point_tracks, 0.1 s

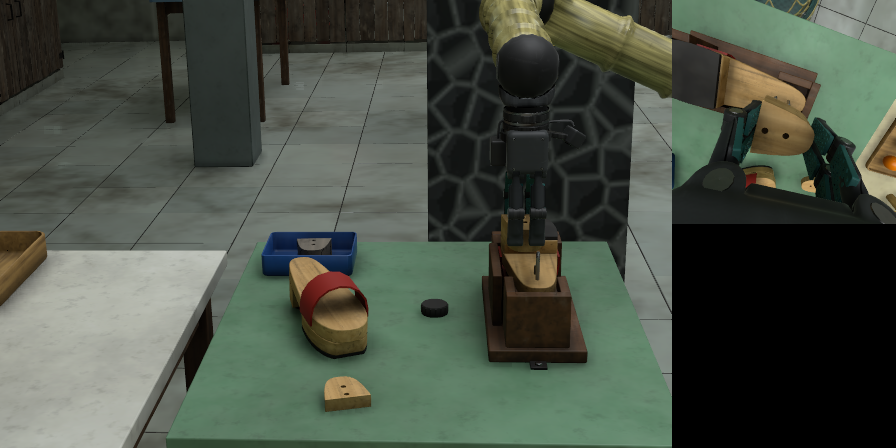R 268 3 1600, 3 94 33, -8 33 -94, 63. Camera 704, -3 -95 -31
0: (524.6, 143.7, 1.561)
1: (520.6, 215.6, 1.639)
2: (525.4, 234.8, 1.561)

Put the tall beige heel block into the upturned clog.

0: (535.9, 146.5, 1.562)
1: (532.0, 219.4, 1.635)
2: (536.5, 236.4, 1.566)
